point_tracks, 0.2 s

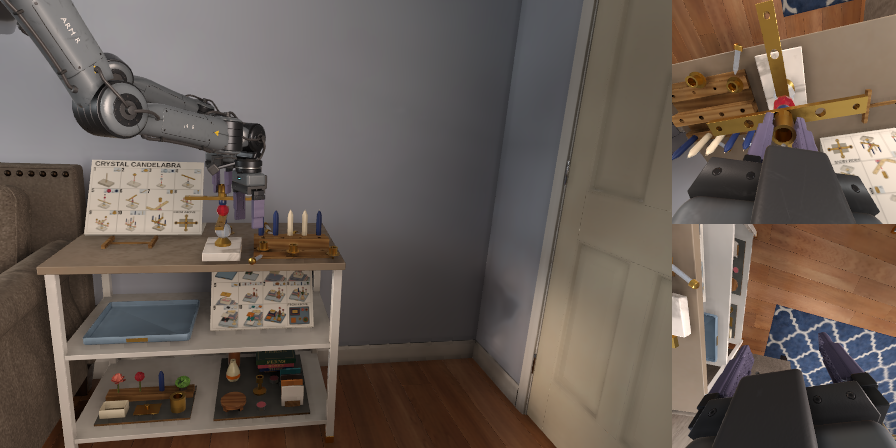R -227 -13 1143, -5 97 24, 59 22 -78, 94. L -378 -116 1469, -5 97 24, -98 -9 18, 30. Base. Camera 1225, 5 -97 -24
0: (247.3, 171.8, 1.114)
1: (238.2, 213.4, 1.188)
2: (257.3, 222.9, 1.099)
10: (220.9, 151.7, 1.440)
11: (214.3, 187.5, 1.473)
12: (228.5, 188.7, 1.464)
base: (0.000, 0.000, 0.000)

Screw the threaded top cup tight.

0: (247.4, 171.7, 1.114)
1: (238.2, 213.4, 1.187)
2: (257.4, 222.9, 1.099)
10: (221.1, 151.4, 1.440)
11: (217.3, 186.8, 1.482)
12: (226.1, 188.7, 1.456)
